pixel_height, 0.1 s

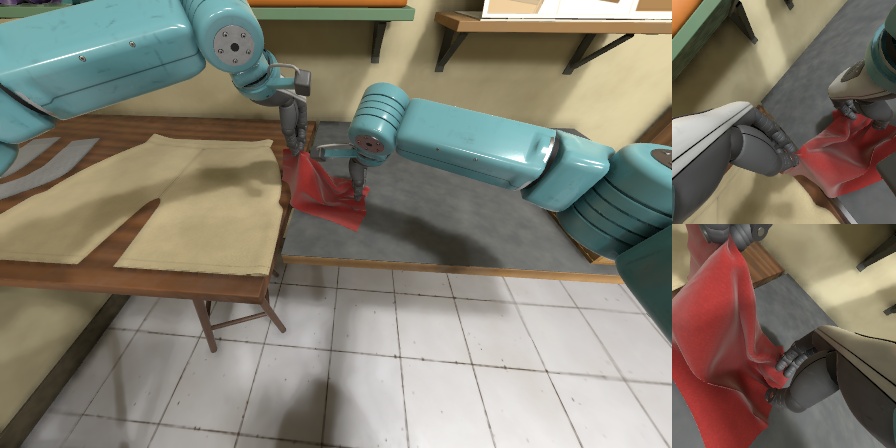R 49 321 417, 0 100 1, 7 -1 100, 28, tips 15 25 124, 21 68 125, 4 68 125. L -78 221 421, 0 100 2, -24 2 -97, 0, tips 16 -40 124, 21 -54 125, 5 -53 124. Base. Head 4 46. Camera 352, 0 72 69, 100 0 0

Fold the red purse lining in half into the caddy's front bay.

R356192022500500500501t500500500i500500500m500500500 L295146132t500498499i500502499m500500500 B500500500 E500500
